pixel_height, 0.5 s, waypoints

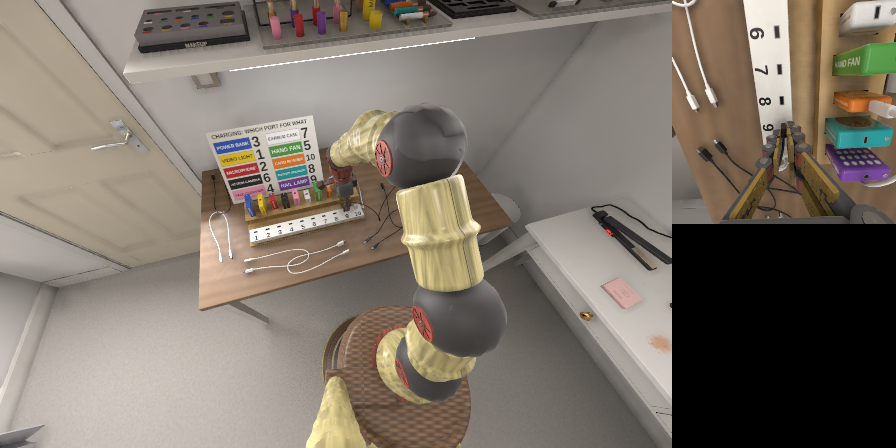R 45 758 532, 12 99 2, -25 1 97, 7. Base. Camera 828, 0 86 51, 100 0 0

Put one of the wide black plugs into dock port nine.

R345205070500500499519 B500500500
